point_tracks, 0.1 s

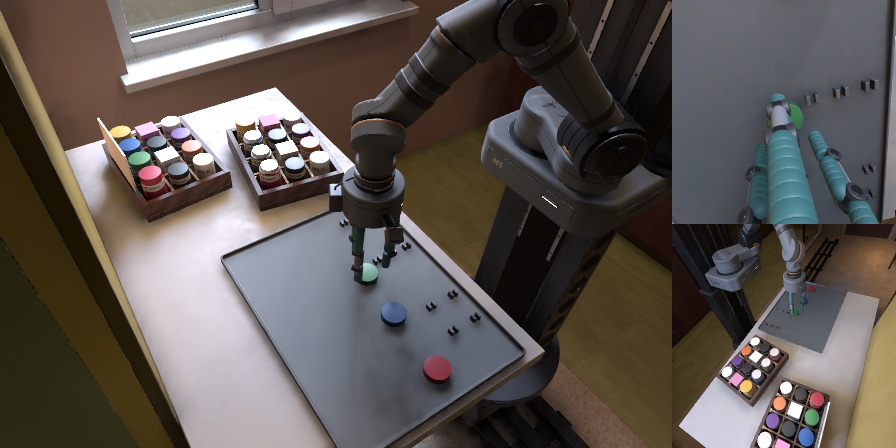R 57 69 951, -1 70 72, 47 -63 62, 55. Camera 779, 2 -70 -72
0: (369.8, 214.6, 0.865)
1: (356.8, 274.6, 0.928)
2: (374.3, 247.0, 0.975)

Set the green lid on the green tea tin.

0: (370.4, 214.3, 0.866)
1: (357.3, 274.4, 0.928)
2: (374.7, 247.0, 0.975)
